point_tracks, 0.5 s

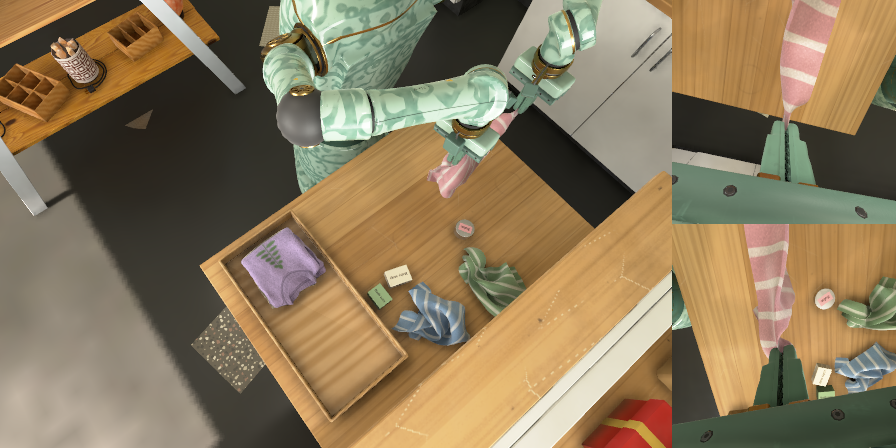R 252 -142 838, 7 34 94, 71 65 -29, 2. L 417 -266 887, 2 35 94, -63 -72 28, 2. Base. Camera 1011, -1 -34 -94
0: (467.8, 123.8, 0.725)
1: (449.8, 153.2, 0.841)
2: (458.1, 159.4, 0.834)
10: (546.3, 66.0, 0.775)
11: (516.8, 101.6, 0.890)
12: (524.3, 107.9, 0.884)
base: (0.000, 0.000, 0.000)

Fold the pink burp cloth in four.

0: (453.1, 97.0, 0.707)
1: (435.7, 129.2, 0.823)
2: (442.5, 135.9, 0.818)
10: (535.5, 40.6, 0.757)
11: (507.0, 80.2, 0.872)
12: (513.8, 86.0, 0.867)
